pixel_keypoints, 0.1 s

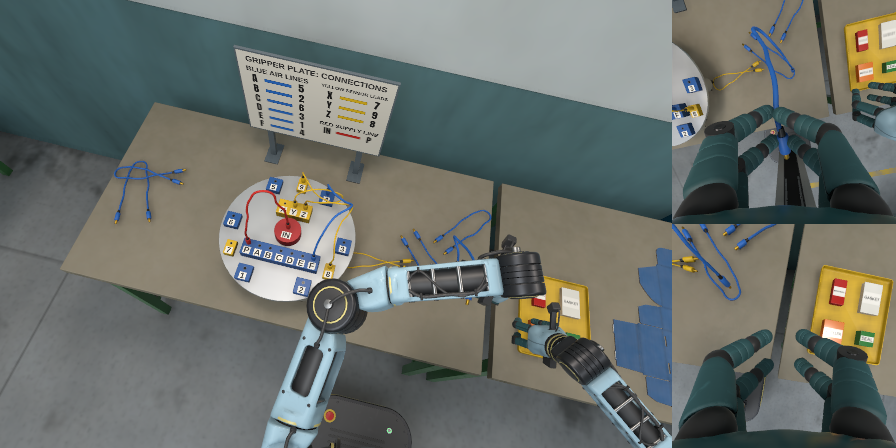R 481 264 959, 1 -1 100, 100 5 -1, 23, tips 19 -19 131, 19 20 131, -19 20 131, -19 -20 131. L 297 128 815, 3 21 98, 90 43 -12, 0, tips 19 -4 126, 19 -18 132, -19 -12 130, -19 11 130. Base. Camera 1939, 7 -41 -91

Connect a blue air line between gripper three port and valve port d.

R715677501t500500500i500500500m500500500r500500500 L654589493638599493629593493t500486490i500533481m500532480r500470482 B500500500
